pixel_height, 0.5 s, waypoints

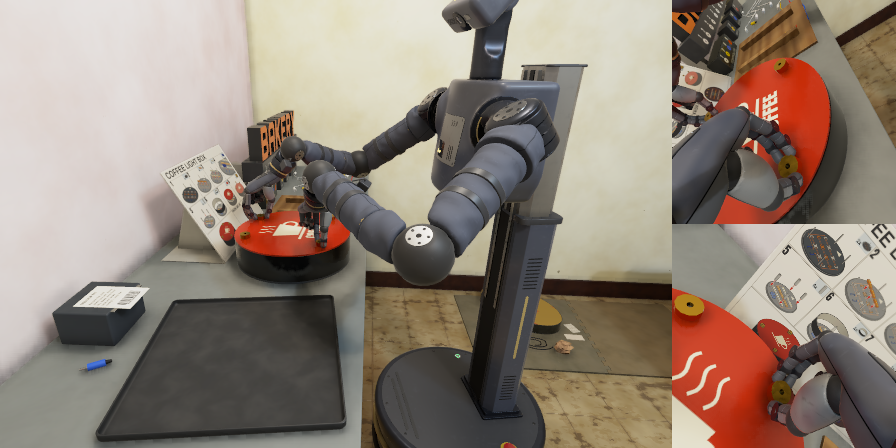R -228 405 1085, -1 100 0, -100 -1 -9, 19, tips 14 28 124, 23 60 124, 6 62 124, -10 40 61, -21 40 55. L -36 404 899, 0 100 2, 16 2 -99, 18, tips 18 -30 124, 24 -63 125, 6 -63 125, -10 -40 62, -21 -39 56. Base. Camera 504, 0 37 93, 100 0 0

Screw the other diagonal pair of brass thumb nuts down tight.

R258214099500523500485t505528490i498490496m500488495r500501496l500501497 L321239100500522500484t498476492i498513496m500512496r500500496l500499496 B500500500
